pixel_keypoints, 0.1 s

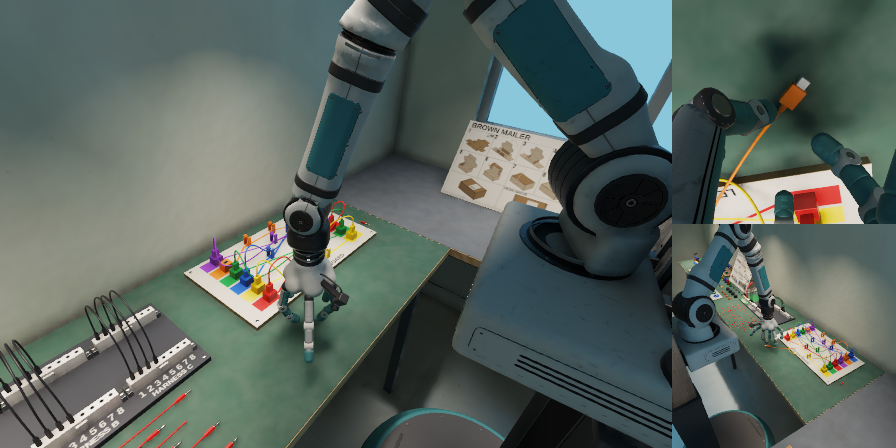R -55 188 723, -3 84 54, -96 -17 21, 69, tips 0 -22 146, 112 -36 129, 17 25 148, -44 61 147, -54 -18 147. Base. Camera 1367, 7 -84 -54

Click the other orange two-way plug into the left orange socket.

R472566500492638501455624499i499501501m497495499r500500500l500500500
